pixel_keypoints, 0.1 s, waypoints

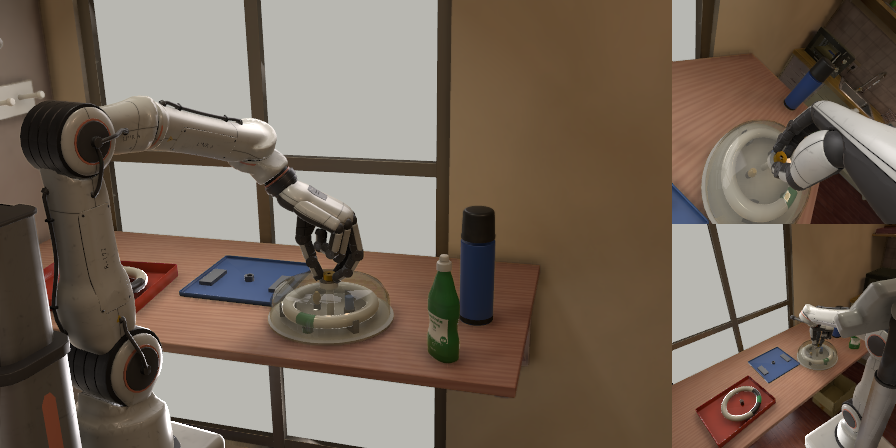R -13 91 1521, 3 94 33, 100 0 -10, 15, tips 21 46 176, 34 82 178, 9 83 177, -14 61 79, -31 59 72. Base. Camera 1433, -3 -95 -31

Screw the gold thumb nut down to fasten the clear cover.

R491481501488566503497570497t504522493i498490497m499492496r500499500l501500500 B500499500
